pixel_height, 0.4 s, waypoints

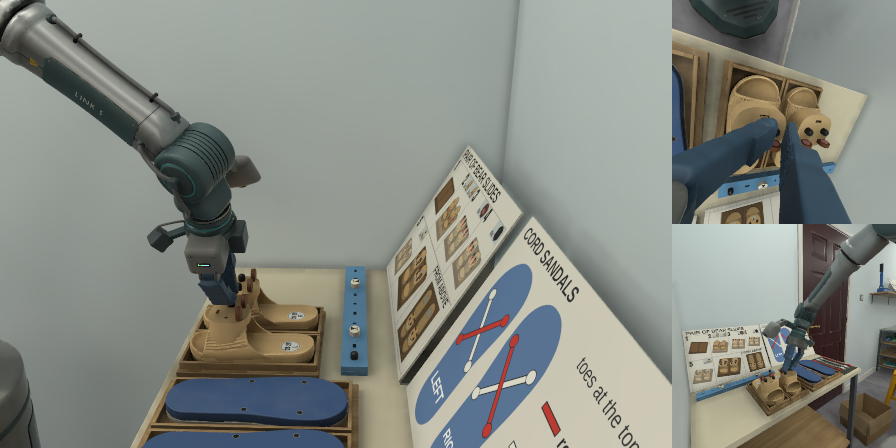R -165 407 845, 3 90 43, 6 -43 90, 10. Base. Camera 517, 0 34 94, 100 0 0

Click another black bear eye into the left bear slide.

R226294103500500500501 B500500500
